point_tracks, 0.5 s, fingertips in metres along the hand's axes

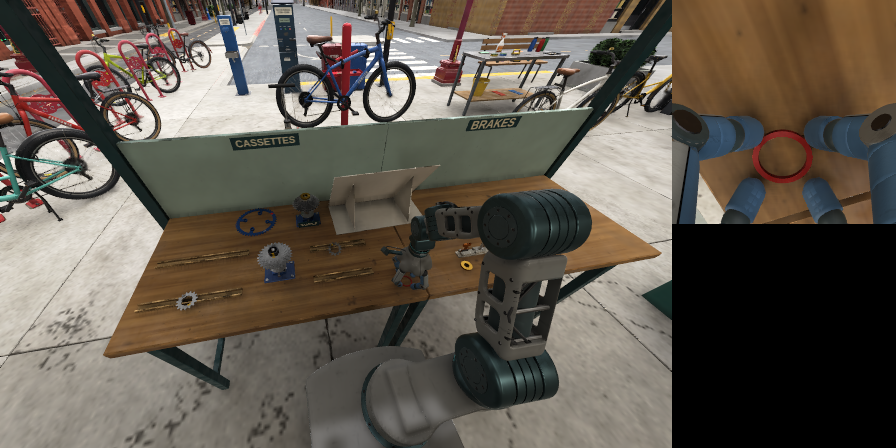R 251 194 797, 0 71 71, 83 -40 39, 47, tips 0 -33 157, 32 0 157, 0 33 157, -33 0 157. Base. Head -12 45. Camera 719, 0 -71 -71
0: (413.9, 257.2, 0.713)
1: (398.9, 282.1, 0.784)
2: (412.1, 272.9, 0.811)
3 thumb: (0.000, -0.033, 0.157)
4 index: (0.032, 0.000, 0.157)
5 middle: (0.000, 0.033, 0.157)
6 ring: (-0.033, 0.000, 0.157)
base: (0.000, 0.000, 0.000)
head: (-0.211, 0.787)

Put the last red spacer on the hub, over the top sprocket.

0: (414.1, 257.7, 0.714)
1: (400.0, 281.7, 0.788)
2: (411.3, 273.9, 0.810)
3 thumb: (0.000, -0.027, 0.157)
4 index: (0.027, 0.000, 0.157)
5 middle: (0.000, 0.028, 0.157)
6 ring: (-0.028, 0.000, 0.157)
